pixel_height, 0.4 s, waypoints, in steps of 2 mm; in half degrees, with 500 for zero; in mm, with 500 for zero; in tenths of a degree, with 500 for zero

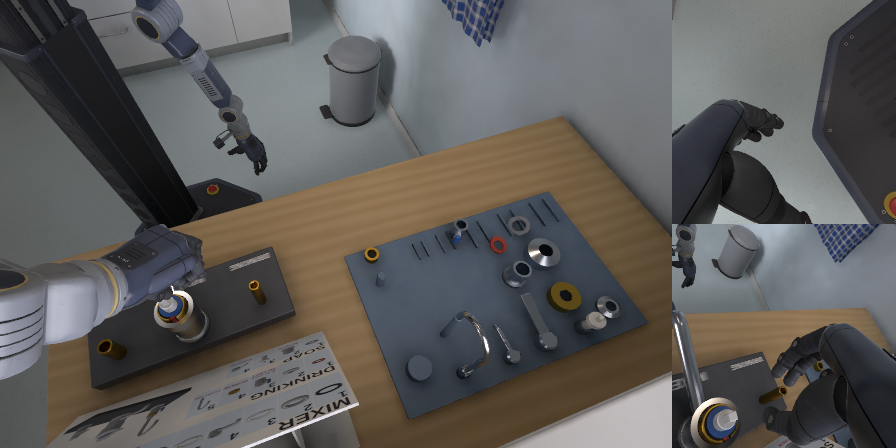R -220 486 198, 1 100 5, 47 -5 88, 29, tips 15 25 125, 24 69 126, 7 68 126, -10 40 66, -21 39 59. L -330 1069 875, -44 87 20, -80 -49 36, 96, tips 15 12 123, 21 -106 124, 4 -106 125, -13 -107 122, -28 -104 102. Base. Camera 1505, 0 86 50, 100 0 0

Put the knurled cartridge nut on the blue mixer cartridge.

R175277509500500500501t500500500i500499500m500500500r500500499l500500500 L244161218 B557558499
